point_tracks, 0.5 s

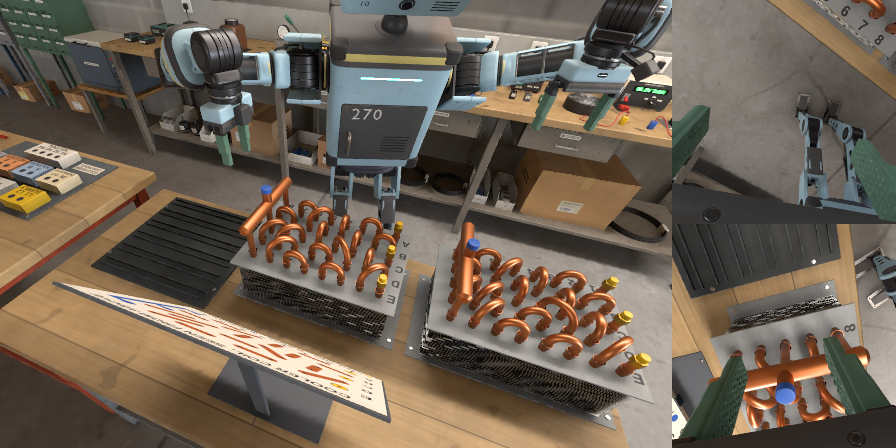R -228 -164 705, -4 74 67, 36 -61 70, 60. L 495 -217 665, -4 74 68, -100 -1 -6, 110. Base. Camera 705, 5 -74 -67
0: (225.5, 98.6, 0.625)
1: (225.2, 159.6, 0.677)
2: (245.6, 144.1, 0.733)
10: (597.5, 62.7, 0.584)
11: (534.2, 122.2, 0.661)
12: (591.5, 123.8, 0.668)
base: (0.000, 0.000, 0.000)

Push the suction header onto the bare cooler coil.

0: (209.9, 89.3, 0.635)
1: (210.6, 149.9, 0.688)
2: (231.8, 135.2, 0.744)
10: (597.7, 62.8, 0.583)
11: (534.4, 122.3, 0.661)
12: (591.7, 123.9, 0.668)
